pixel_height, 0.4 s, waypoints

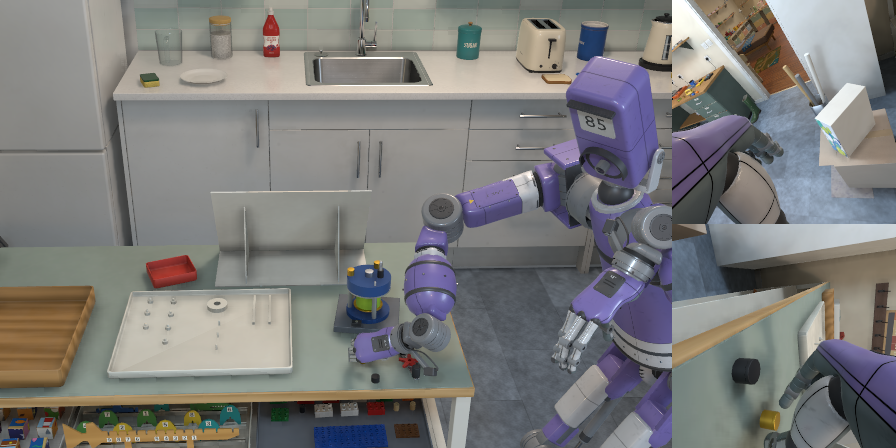R 82 1147 1514, -19 67 72, -97 0 -26, 16, tips 15 25 124, 15 69 126, 7 44 74, -10 40 66. L 413 772 1051, 0 100 0, 83 0 56, 96, tips 15 12 123, 21 -106 124, 4 -106 125, -13 -107 122. Base. Camera 1169, 1 47 88, 100 -2 0

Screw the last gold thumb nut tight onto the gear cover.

R362340065450500487500t500500500i500500500m500500500r500500500 L584345397 B500500500
